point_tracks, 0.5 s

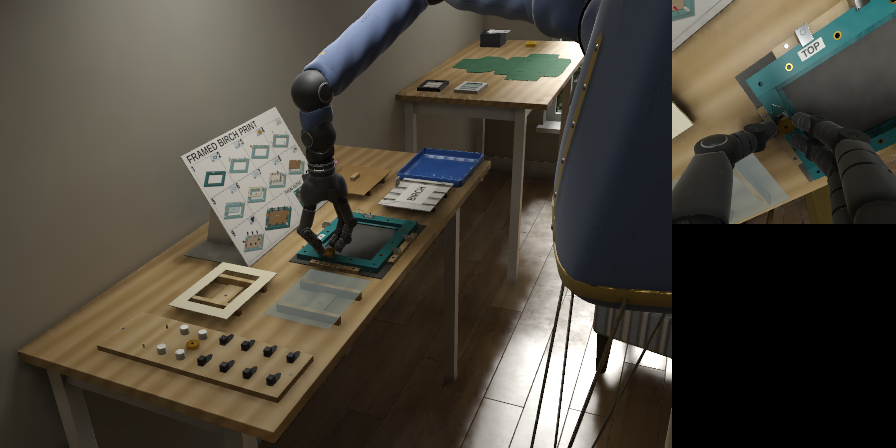R -18 45 1597, 7 90 42, 88 -26 40, 18, tips 0 -21 177, 15 20 178, -15 19 178. Base. Camera 773, -6 -90 -43
0: (323.0, 195.0, 1.547)
1: (319.9, 244.8, 1.590)
2: (334.4, 240.4, 1.605)
3: (0.000, -0.021, 0.177)
4: (0.015, 0.020, 0.178)
5: (-0.015, 0.019, 0.178)
base: (0.000, 0.000, 0.000)

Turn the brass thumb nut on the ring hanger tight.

0: (322.6, 191.7, 1.544)
1: (318.8, 242.0, 1.586)
2: (334.9, 237.1, 1.603)
3: (0.000, -0.024, 0.177)
4: (0.015, 0.023, 0.178)
5: (-0.015, 0.023, 0.179)
